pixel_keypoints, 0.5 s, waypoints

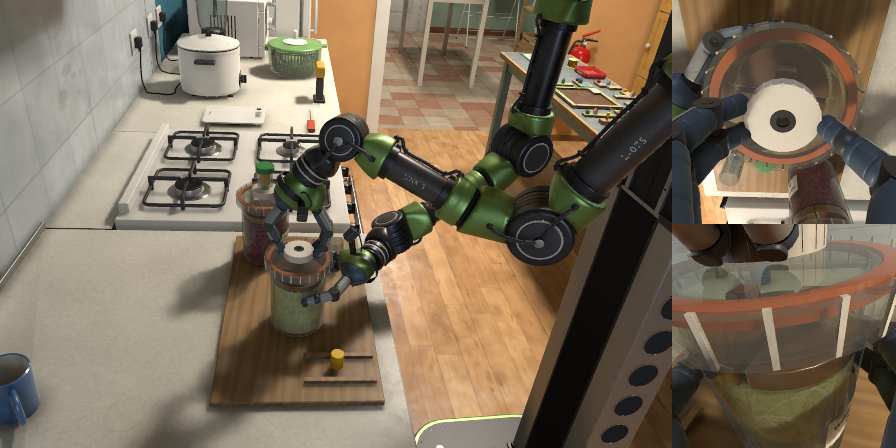R -70 112 1082, -94 25 -21, -31 -51 80, 100, tips 0 -60 145, 12 57 146, -12 57 146. L -70 42 1039, -6 85 53, -100 -5 -4, 48, tips 0 33 145, 12 -33 146, -12 -31 146. Base. Camera 774, 6 -85 -53

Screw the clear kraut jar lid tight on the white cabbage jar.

R520559502474618493454554506t500490500i500511500m500511500 L464447499440531499484534498t500507500i500494500m500491500 B500500500
